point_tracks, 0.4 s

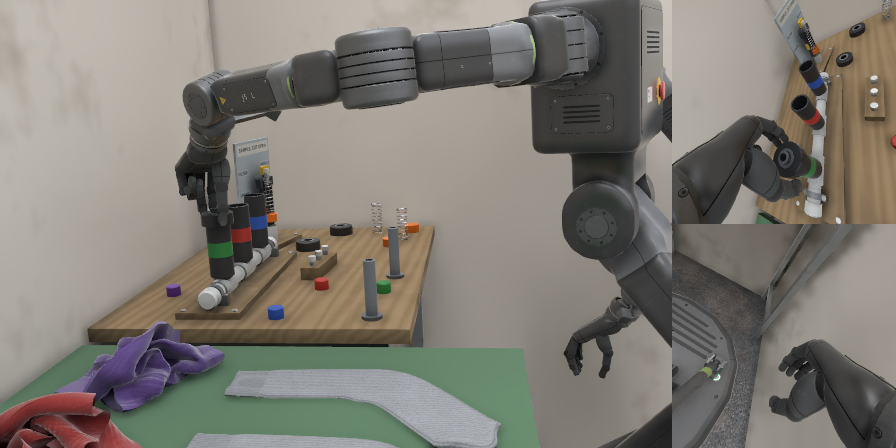R 577 333 1682, 6 98 20, -86 -5 51, 40, tips 15 20 124, 21 74 126, 4 75 125, -12 75 122, -28 77 109. L -203 -17 1246, 6 98 20, 43 15 -89, 59, tips 15 -10 124, 23 -84 126, 6 -84 126, -10 -41 62, -21 -39 56. Base. Camera 1180, -6 -98 -20
0: (589.1, 319.4, 1.658)
1: (602.2, 371.5, 1.667)
2: (575.1, 367.5, 1.698)
3: (0.015, 0.020, 0.124)
4: (0.021, 0.074, 0.126)
5: (0.004, 0.075, 0.125)
6: (-0.012, 0.075, 0.122)
7: (-0.028, 0.077, 0.109)
10: (207.8, 141.7, 1.223)
11: (221.4, 216.3, 1.211)
12: (207.9, 209.8, 1.281)
13: (0.015, -0.010, 0.124)
14: (0.023, -0.084, 0.126)
15: (0.006, -0.084, 0.126)
16: (-0.010, -0.041, 0.062)
17: (-0.021, -0.039, 0.056)
base: (0.000, 0.000, 0.000)

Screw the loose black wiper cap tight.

0: (588.8, 319.3, 1.659)
1: (602.0, 371.5, 1.668)
2: (574.8, 367.5, 1.698)
4: (0.021, 0.075, 0.126)
10: (207.5, 141.9, 1.223)
11: (234.1, 213.6, 1.229)
12: (195.3, 212.4, 1.265)
14: (0.023, -0.085, 0.126)
16: (-0.010, -0.041, 0.065)
17: (-0.021, -0.039, 0.059)
